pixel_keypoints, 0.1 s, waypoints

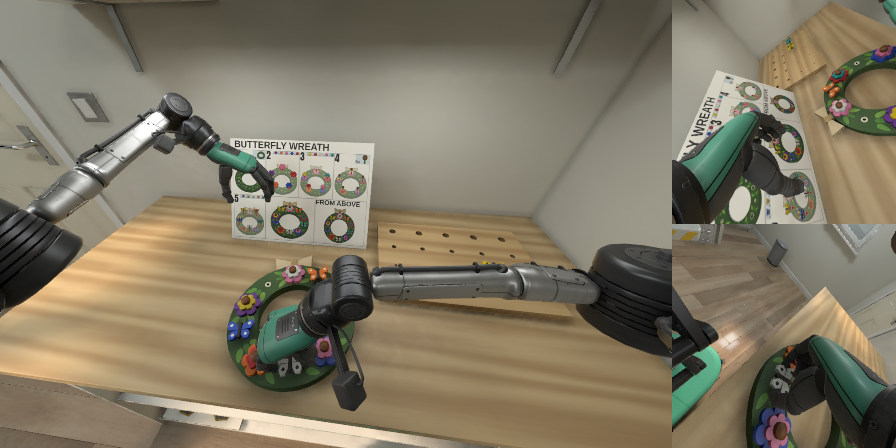R -81 245 390, 1 76 66, -99 9 -9, 26, tips 15 19 124, 15 74 125, 6 44 72, -10 40 63, -21 39 57. L -221 -67 569, 1 77 63, -100 6 -7, 78, tips 15 0 124, 21 -93 125, 4 -93 125, -12 -93 122, -27 -91 108. Base. Head 3 32. Camera 482, -1 -78 -63

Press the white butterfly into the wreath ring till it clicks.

R438656467464700473440705474t500506500i500495500m500500501r500501504l500500503 L399390501392461500434457501t500500500i500500500m500500500r500500500l499497498 B500500500 E503498
